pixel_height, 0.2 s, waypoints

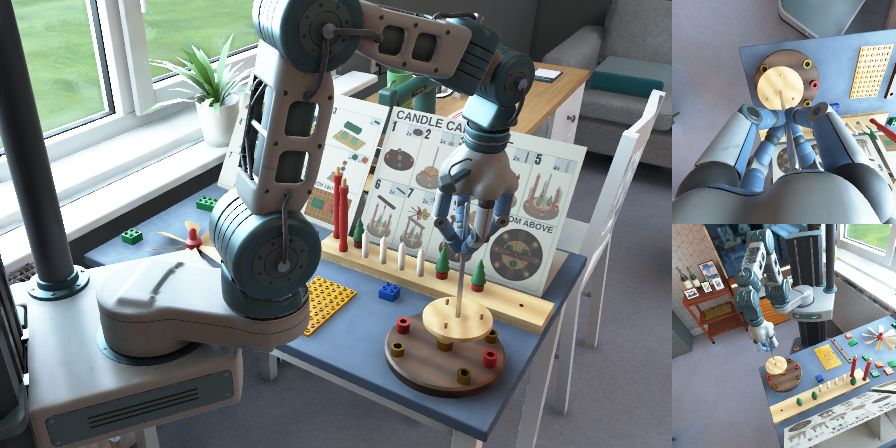R 199 513 847, -5 100 2, -11 -3 99, 1, tips 0 -8 156, 13 0 158, 0 12 157, -8 0 156. Base. Camera 757, 0 50 87, 100 0 0

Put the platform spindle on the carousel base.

R459242232501505502499t500517489i469500478m500470479r523500484 B500500500
